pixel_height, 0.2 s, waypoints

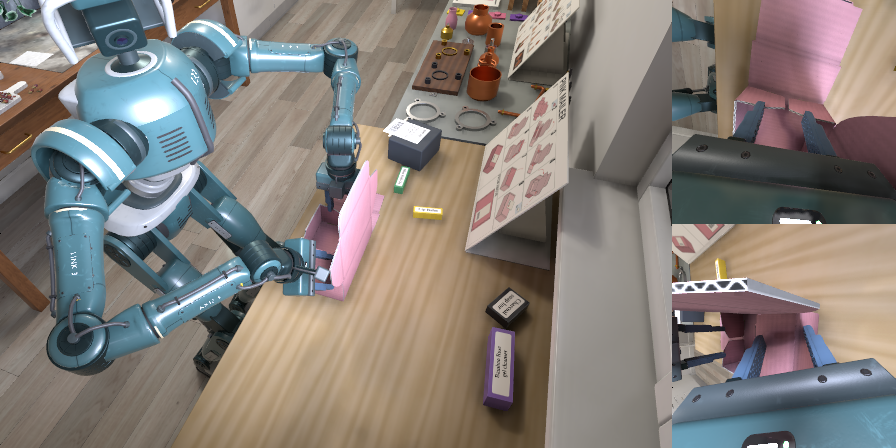R -60 784 573, 52 74 42, -4 51 -86, 53. L -25 790 768, -1 100 1, 95 1 -33, 53. Base. Camera 862, -4 74 67, 100 5 0

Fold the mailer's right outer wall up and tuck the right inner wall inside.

R328271071484507499497 L343212056500500500502 B500500500
